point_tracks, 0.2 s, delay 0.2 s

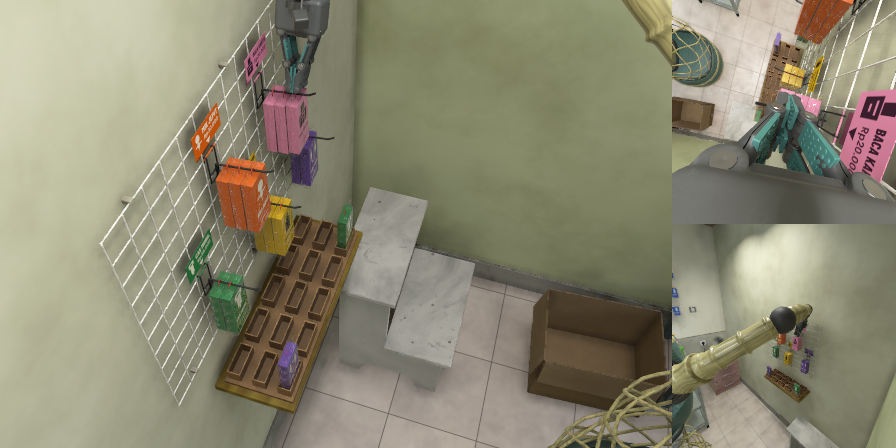R -69 -256 1129, -11 84 53, -95 -25 19, 0. Base. Camera 1301, 0 -63 -78
0: (301.5, 10.2, 1.066)
1: (301.3, 80.1, 1.127)
2: (290.6, 77.8, 1.131)
base: (0.000, 0.000, 0.000)

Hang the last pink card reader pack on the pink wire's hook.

0: (301.3, 10.6, 1.066)
1: (304.1, 81.0, 1.127)
2: (287.6, 77.5, 1.133)
